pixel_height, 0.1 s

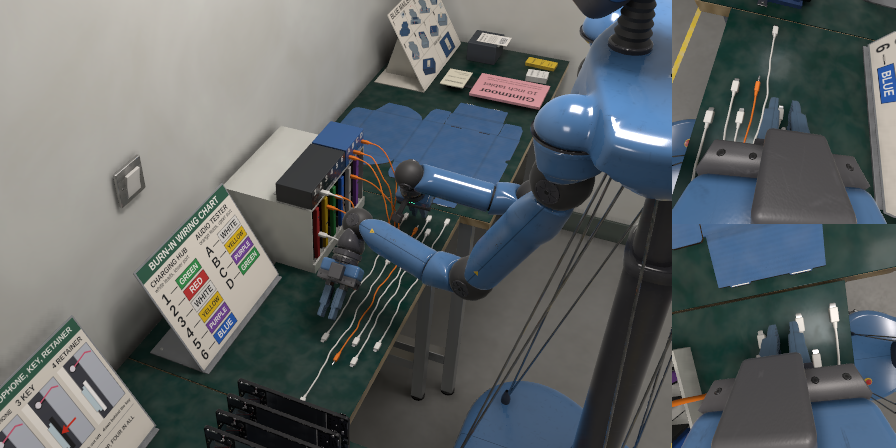R 226 1363 1793, 21 87 45, 91 0 -42, 17. L -29 1323 1349, -33 65 -69, -90 0 43, 17. Base. Camera 1395, 0 62 79, 100 1 0

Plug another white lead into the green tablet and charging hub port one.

R418210032501500500500 L326313070 B500500500
